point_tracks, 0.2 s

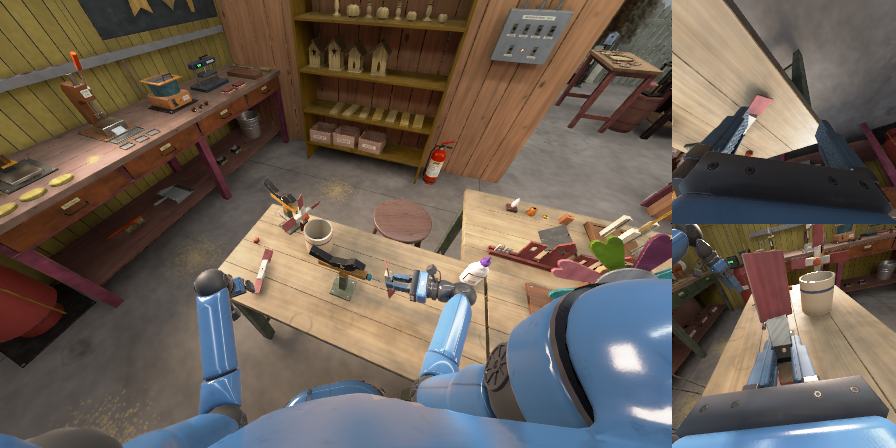R 192 199 791, -90 -9 44, 36 -71 61, 23. L -350 248 797, -9 41 91, -93 29 -22, 94. Base. Camera 877, 0 -65 -76
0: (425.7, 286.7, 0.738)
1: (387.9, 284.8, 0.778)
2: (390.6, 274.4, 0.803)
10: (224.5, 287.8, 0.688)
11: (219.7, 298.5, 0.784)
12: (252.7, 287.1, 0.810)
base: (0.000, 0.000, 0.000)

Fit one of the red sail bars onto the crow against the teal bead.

0: (424.9, 295.2, 0.726)
1: (386.7, 289.4, 0.757)
2: (388.9, 280.8, 0.777)
